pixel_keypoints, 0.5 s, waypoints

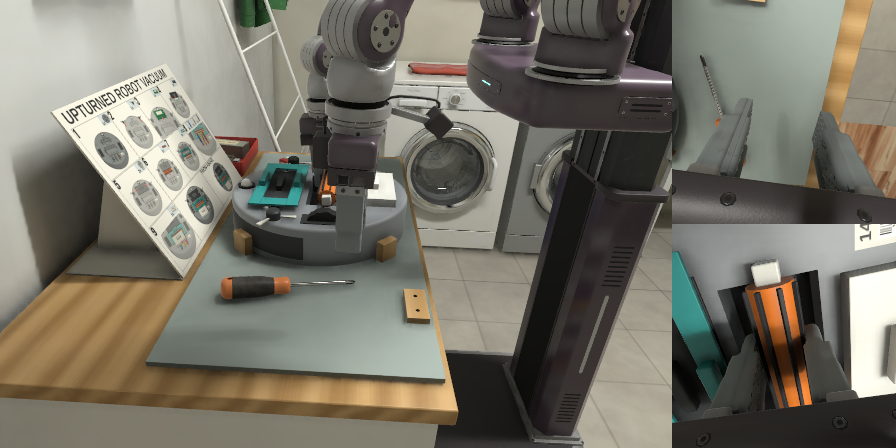R -12 -88 917, 4 90 44, 100 -2 -7, 34. L 18 6 569, -3 89 46, -14 45 -88, 52. Base. Camera 436, 3 -89 -46

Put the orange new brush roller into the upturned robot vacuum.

R488343502480434503503434504 L520359501511527501517485501 B500500500
